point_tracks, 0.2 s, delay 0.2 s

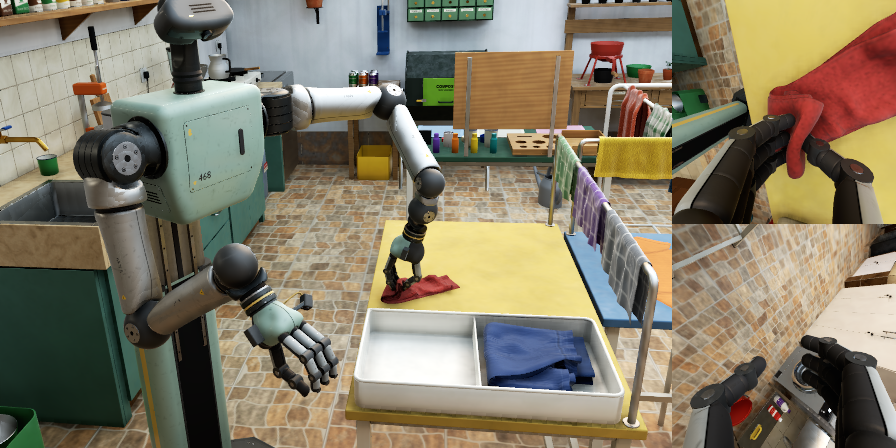R -40 263 1079, 56 82 -9, 58 -47 -67, 40, tips 0 -30 145, 23 28 147, 0 28 147, -23 28 147. L 165 160 1789, -26 85 46, 90 39 -20, 7, tips 0 25 144, 23 3 146, 0 0 146, -23 3 145. Base. Camera 869, -4 -93 -37
0: (271.2, 320.2, 1.090)
1: (301.1, 385.5, 1.099)
2: (321.0, 374.4, 1.059)
3: (0.000, -0.030, 0.145)
4: (0.023, 0.028, 0.147)
5: (0.000, 0.028, 0.147)
6: (-0.023, 0.028, 0.147)
10: (408.2, 244.8, 1.733)
11: (399.1, 282.8, 1.786)
12: (390.1, 278.8, 1.791)
13: (0.000, 0.025, 0.144)
14: (0.023, 0.003, 0.146)
15: (0.000, 0.000, 0.146)
16: (-0.023, 0.003, 0.145)
base: (0.000, 0.000, 0.000)

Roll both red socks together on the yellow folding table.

0: (271.1, 320.3, 1.090)
1: (301.1, 385.6, 1.099)
2: (320.9, 374.5, 1.059)
6: (-0.023, 0.027, 0.146)
10: (399.4, 244.1, 1.743)
11: (398.2, 283.7, 1.788)
12: (391.2, 282.2, 1.794)
13: (0.000, 0.020, 0.143)
14: (0.023, 0.004, 0.145)
15: (0.000, 0.004, 0.145)
16: (-0.023, 0.004, 0.144)
